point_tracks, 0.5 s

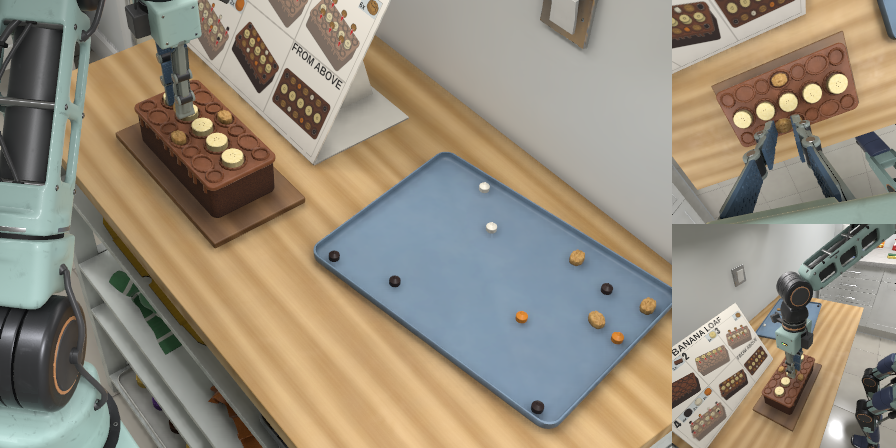R -227 -183 1452, 1 69 72, 51 62 -60, 24. Base. Camera 1066, 0 -69 -72
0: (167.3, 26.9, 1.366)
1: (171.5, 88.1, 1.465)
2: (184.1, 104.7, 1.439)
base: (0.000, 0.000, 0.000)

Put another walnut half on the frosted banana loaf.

0: (142.7, 22.9, 1.396)
1: (147.1, 83.9, 1.494)
2: (160.9, 98.2, 1.471)
